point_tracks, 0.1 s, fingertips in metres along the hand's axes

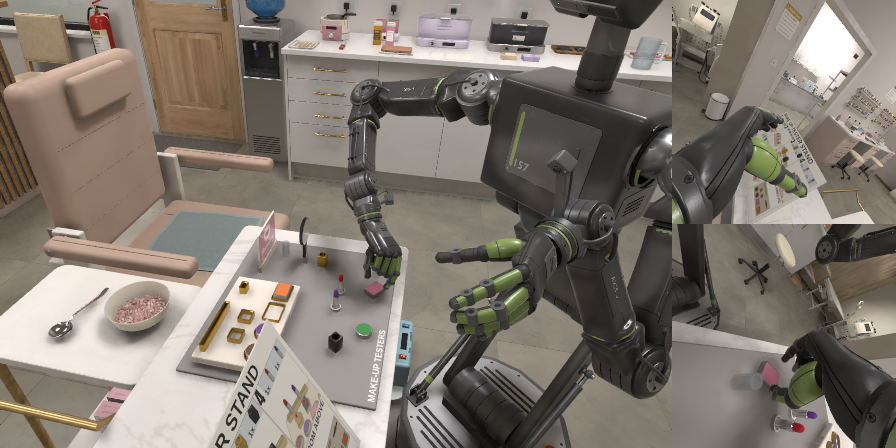R 98 130 1047, -23 93 28, 70 36 -61, 26, tips 15 19 124, 15 76 125, 6 44 74, -10 40 66, -21 39 60. L 143 69 546, -96 21 16, 7 -41 91, 96, tips 15 12 123, 21 -106 124, 4 -106 125, -13 -107 122, -28 -104 102. Base. Camera 738, 2 -83 -56
0: (390.1, 230.9, 1.013)
1: (369.2, 273.6, 1.061)
2: (384.0, 282.1, 1.033)
3 thumb: (0.015, 0.019, 0.124)
4 index: (0.015, 0.076, 0.125)
5 middle: (0.006, 0.044, 0.074)
6 ring: (-0.010, 0.040, 0.066)
7 little: (-0.021, 0.039, 0.060)
10: (552.2, 259.6, 0.527)
11: (443.4, 256.5, 0.599)
12: (459.7, 305.9, 0.494)
13 thumb: (0.015, 0.012, 0.123)
14 index: (0.021, -0.106, 0.124)
15 middle: (0.004, -0.106, 0.125)
16 ring: (-0.013, -0.107, 0.122)
17 little: (-0.028, -0.104, 0.102)
base: (0.000, 0.000, 0.000)

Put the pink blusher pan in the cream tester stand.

0: (389.0, 235.6, 1.021)
1: (367.8, 277.6, 1.069)
2: (382.4, 286.3, 1.041)
6 ring: (-0.010, 0.040, 0.067)
7 little: (-0.021, 0.038, 0.059)
10: (552.0, 259.7, 0.527)
11: (443.3, 256.5, 0.599)
12: (459.6, 306.0, 0.494)
